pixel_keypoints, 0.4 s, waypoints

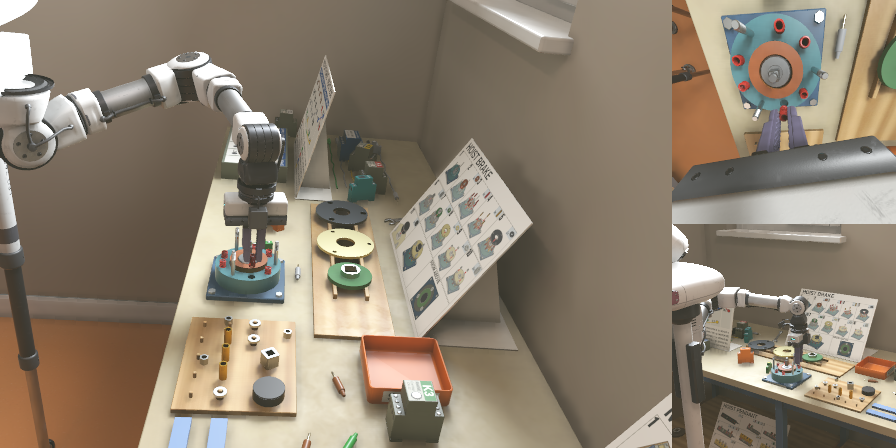R -158 58 1156, -11 89 45, 96 -1 26, 12. Base. Camera 684, 11 -89 -45

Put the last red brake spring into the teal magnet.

R420470506409555506423554505
